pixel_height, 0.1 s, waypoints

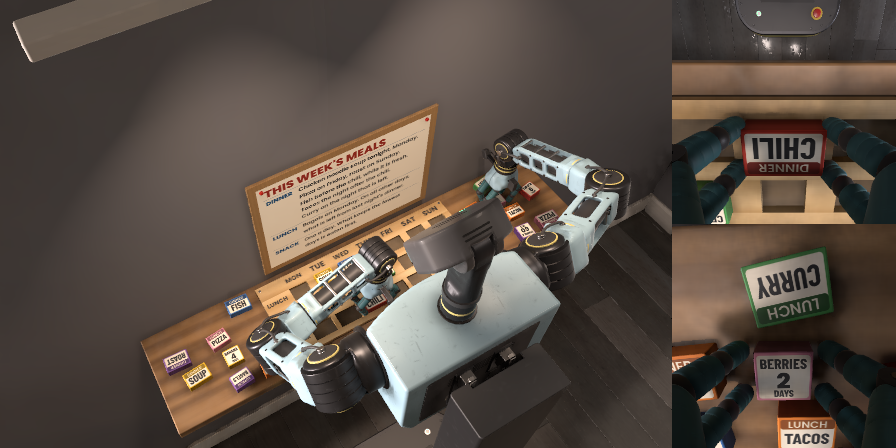R 415 1440 1096, 0 100 0, 89 0 46, 49, tips 19 -33 131, 19 32 131, -19 32 131, -19 -32 131. L 58 1432 773, -2 100 3, -87 0 -48, 54, tips 19 35 131, 19 -35 131, -19 -35 131, -19 35 131. Base. Camera 1461, -2 82 58, 100 3 0

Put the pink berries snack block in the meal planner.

R495198020500500500498t500503500i500498500m500498500r500502500 L373299028500499500485t500486498i500523495m500522495r500478495 B500501500
